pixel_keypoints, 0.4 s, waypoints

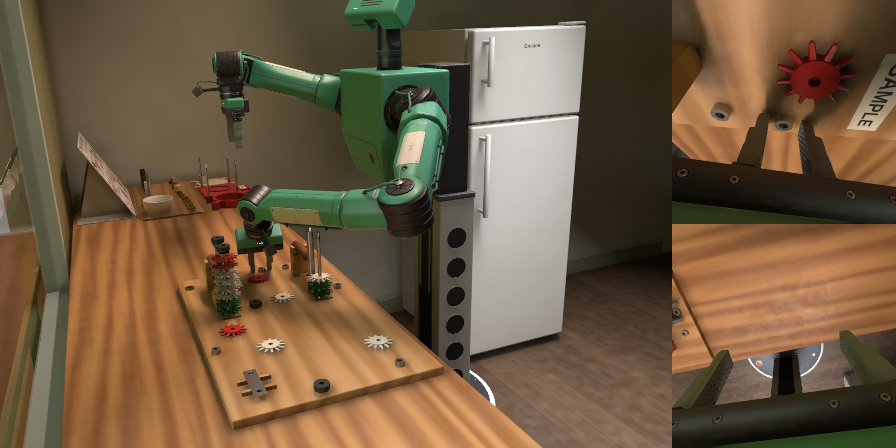R -285 -236 1710, 4 95 30, -32 -27 91, 110. L -190 106 1528, -5 72 69, -98 11 -19, 31. Base. Camera 580, -4 -95 -30

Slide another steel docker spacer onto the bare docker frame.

R395310500403379500395370500 L423510500420562502428560498 B500500500
